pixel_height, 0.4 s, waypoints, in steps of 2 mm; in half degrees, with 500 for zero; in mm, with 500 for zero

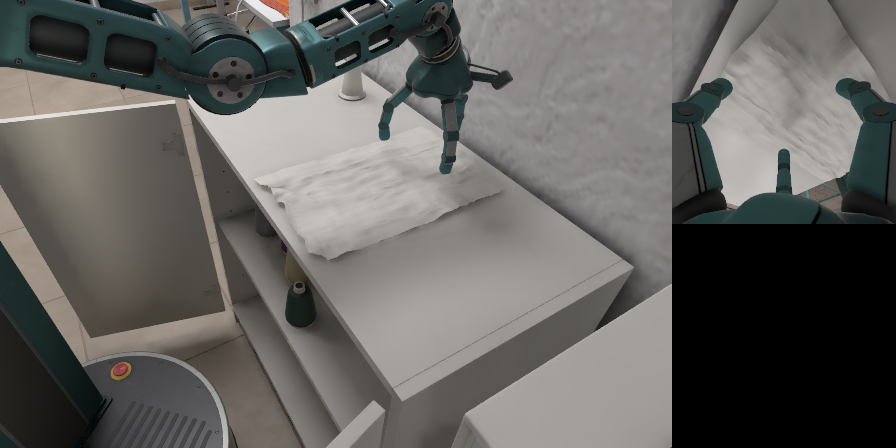R 158 426 678, 0 100 0, -73 0 -68, 130, tips 0 -73 153, 63 37 153, -64 37 153. Camera 1287, 1 67 74, 100 -1 0

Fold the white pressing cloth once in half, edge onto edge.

R417144429500500500484t500510500i491495500m509495500
